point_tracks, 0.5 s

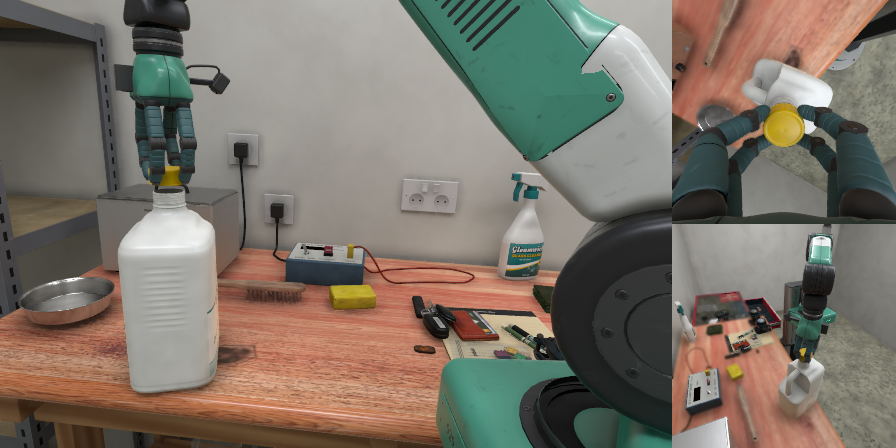R -235 -72 559, -5 96 26, 57 24 -79, 29, tips 19 -22 146, 18 23 146, -18 20 146, -18 -21 146. Camera 381, 4 -96 -26
0: (159.7, 79.2, 0.528)
1: (161.3, 168.5, 0.578)
2: (169.5, 173.3, 0.540)
3: (0.019, -0.022, 0.146)
4: (0.018, 0.023, 0.146)
5: (-0.018, 0.020, 0.146)
6: (-0.018, -0.021, 0.146)

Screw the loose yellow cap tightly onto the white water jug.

0: (160.7, 92.6, 0.532)
1: (163.4, 180.9, 0.576)
2: (169.0, 184.7, 0.550)
3: (0.018, -0.001, 0.138)
4: (0.020, -0.008, 0.132)
5: (-0.016, -0.008, 0.133)
6: (-0.016, 0.006, 0.134)
